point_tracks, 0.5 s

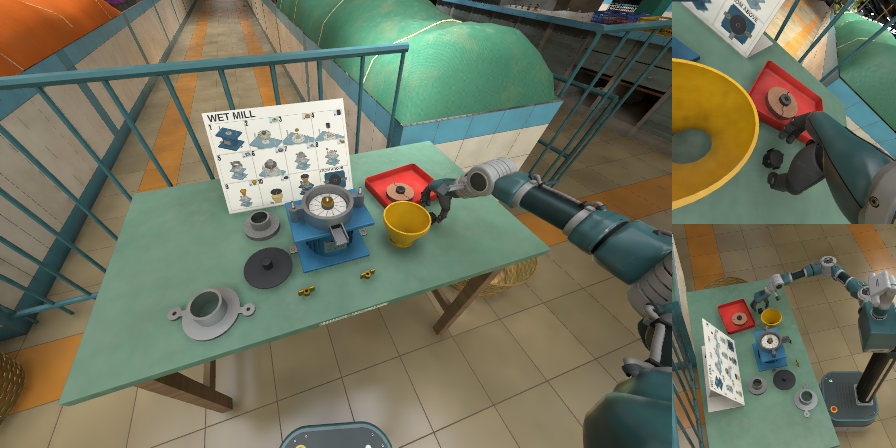R 290 -41 738, 0 67 74, -30 -70 64, 54, tips 15 12 124, 24 81 125, 7 81 125, -10 40 66, -21 39 59. Base. Head -3 47. Camera 570, 0 -67 -74
0: (444.5, 177.0, 0.649)
1: (438.6, 218.0, 0.714)
2: (424.9, 201.5, 0.762)
3: (0.015, 0.012, 0.124)
4: (0.024, 0.081, 0.125)
5: (0.007, 0.081, 0.125)
6: (-0.010, 0.040, 0.066)
7: (-0.021, 0.039, 0.059)
base: (0.000, 0.000, 0.000)
head: (-0.060, 0.828)

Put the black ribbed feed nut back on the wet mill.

0: (442.4, 182.0, 0.665)
1: (436.0, 220.4, 0.734)
2: (424.2, 206.4, 0.774)
3: (0.015, 0.020, 0.124)
4: (0.024, 0.073, 0.125)
5: (0.007, 0.074, 0.125)
6: (-0.010, 0.040, 0.065)
7: (-0.021, 0.039, 0.060)
head: (-0.062, 0.827)
